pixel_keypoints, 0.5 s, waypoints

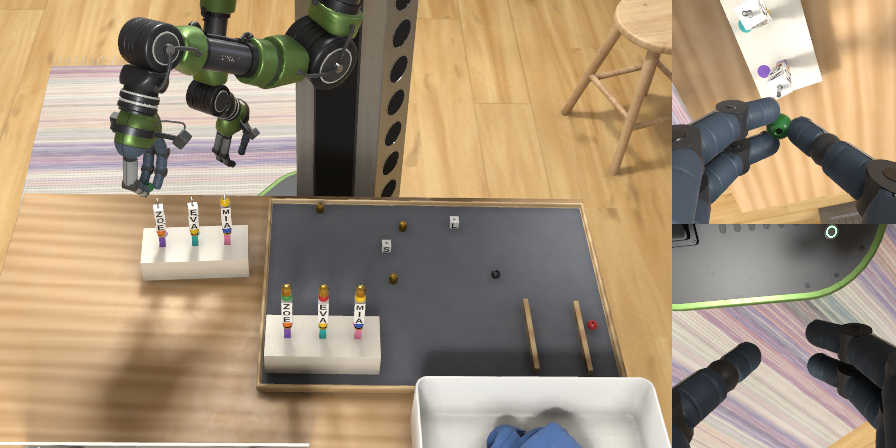R -244 -167 2338, -3 68 73, -62 56 -55, 27, tips 0 -23 145, 12 22 147, -12 22 147. L -302 -64 1549, -2 69 73, -36 67 -65, 4, tips 0 11 145, 12 -11 146, -12 -10 146. Base. Camera 2102, 2 -68 -73

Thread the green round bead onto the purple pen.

R396339500404389499393402501t500500500i500500500m500500500 L309363503315452504321441502t500494498i500504499m500505498 B500500500
